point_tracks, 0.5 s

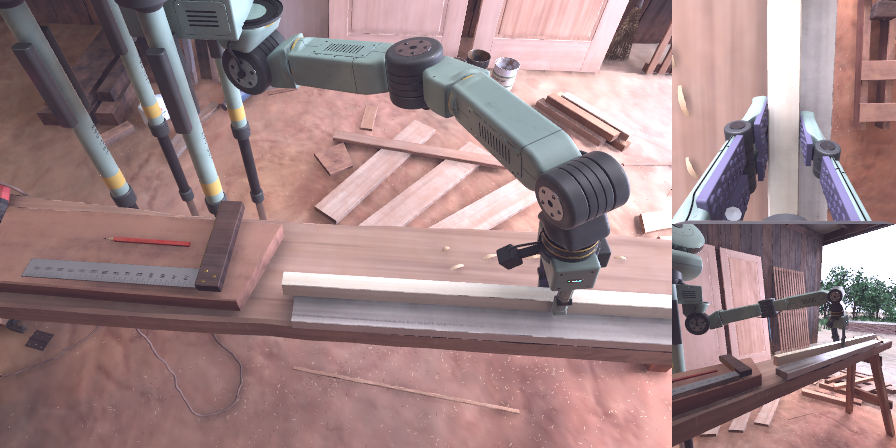R 338 110 647, 29 60 75, -6 79 -61, 24. Camera 646, 0 -62 -79
0: (565.0, 252.1, 0.557)
1: (552.1, 282.6, 0.660)
2: (559.4, 308.1, 0.633)

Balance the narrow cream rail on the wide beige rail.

0: (565.8, 266.6, 0.558)
1: (555.1, 298.5, 0.656)
2: (560.5, 317.4, 0.637)
